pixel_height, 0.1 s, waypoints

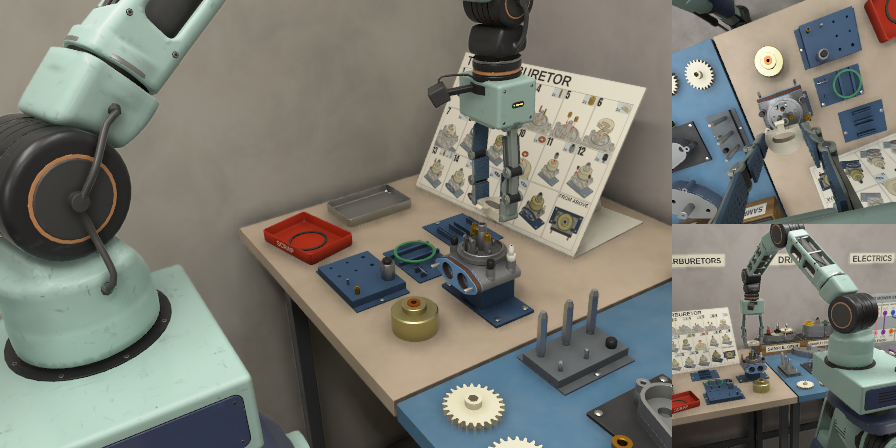R 192 431 881, 0 100 -1, -40 1 92, 56. Base. Camera 610, -4 46 89, 100 9 0

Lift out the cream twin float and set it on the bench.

R524197174500509500494 B500500500
